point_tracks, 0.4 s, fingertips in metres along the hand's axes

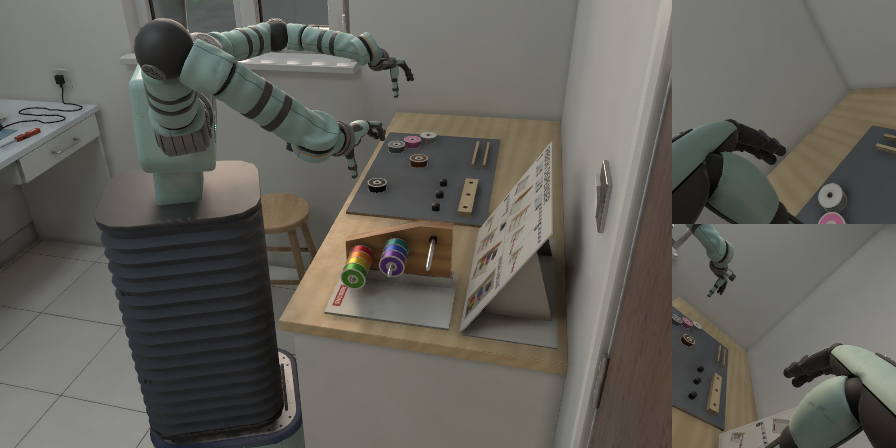R 61 -141 1291, 34 53 78, 50 -80 33, 81, tips 13 -10 103, 18 89 104, 3 90 105. L 204 -418 1928, 37 76 53, -51 64 -57, 81, tips 13 9 104, 18 -86 105, 3 -88 106. Base. Camera 875, -5 -86 -51
0: (345.8, 114.1, 1.198)
1: (353.0, 172.7, 1.275)
2: (377.0, 134.6, 1.308)
3 thumb: (0.013, -0.010, 0.103)
4 index: (0.018, 0.089, 0.104)
5 middle: (0.003, 0.090, 0.105)
10: (389.5, 48.8, 1.864)
11: (394.7, 93.6, 1.900)
12: (409.8, 76.2, 1.957)
13 thumb: (0.013, 0.009, 0.104)
14 index: (0.018, -0.086, 0.105)
15 middle: (0.003, -0.088, 0.106)
base: (0.000, 0.000, 0.000)

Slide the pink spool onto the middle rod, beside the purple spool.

0: (345.8, 114.2, 1.198)
1: (353.0, 172.7, 1.275)
2: (377.0, 134.6, 1.308)
10: (383.9, 71.5, 1.957)
11: (398.1, 111.8, 1.971)
12: (406.5, 96.2, 2.042)
14 index: (0.018, -0.088, 0.104)
15 middle: (0.003, -0.088, 0.105)
